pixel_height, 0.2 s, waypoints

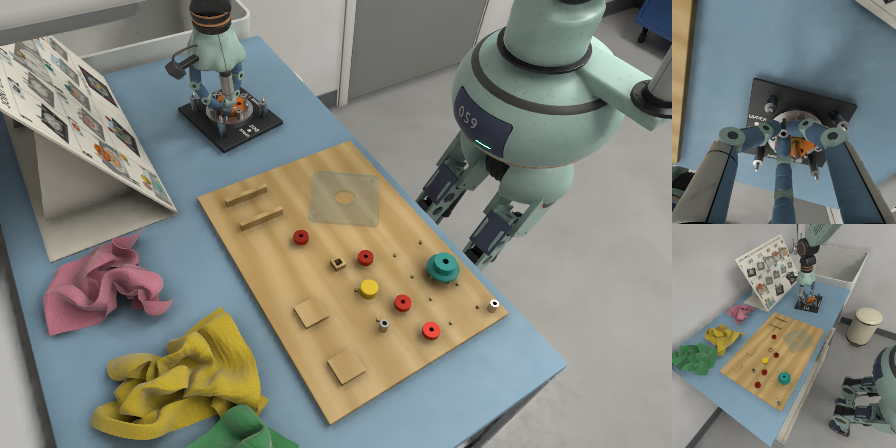R -171 546 722, 0 100 0, -46 0 89, 8, tips 0 -12 146, 10 6 146, -11 6 147. Base. Camera 606, 4 77 64, 100 -6 0

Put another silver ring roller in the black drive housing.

R223104058500500500492t500503499i497497498m504498498
